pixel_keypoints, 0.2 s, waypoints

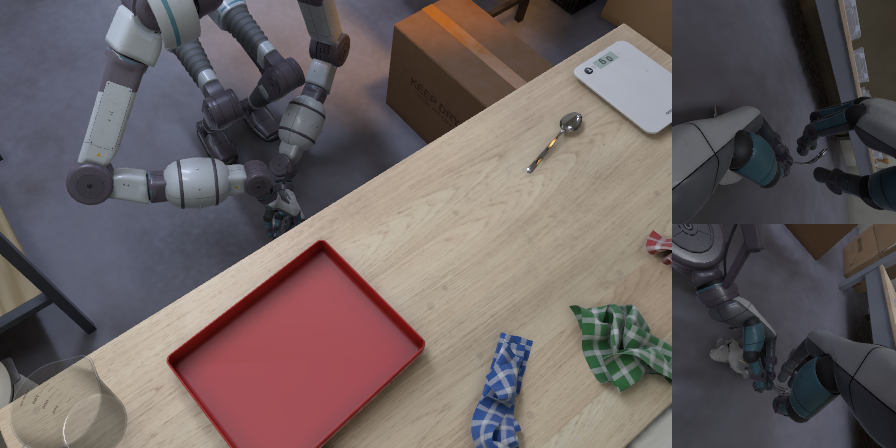R -187 27 1882, -25 78 58, 92 0 39, 24, tips 22 36 153, 30 80 154, 6 80 154. L -194 43 1938, -49 77 -41, -74 -62 -27, 0, tips 21 -54 151, 30 -64 155, 6 -60 152. Base. Camera 1790, 0 -50 -87

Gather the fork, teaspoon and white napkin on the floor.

R448468501433513500449513502t500500500i500500500m500500500 L459477500t505472487i498523489m501505497 B500500500
